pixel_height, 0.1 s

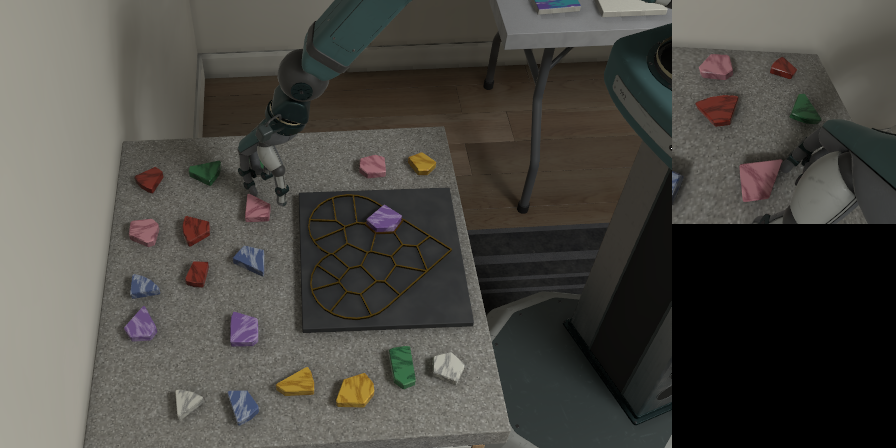R -111 1032 921, 12 90 -42, -71 38 59, 35, tips 15 12 125, 15 81 125, 6 43 74. Base. Camera 1063, 0 77 64, 100 0 0

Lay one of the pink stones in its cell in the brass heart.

R254200030502492499499t500500500i500501500m500500500 B500500500
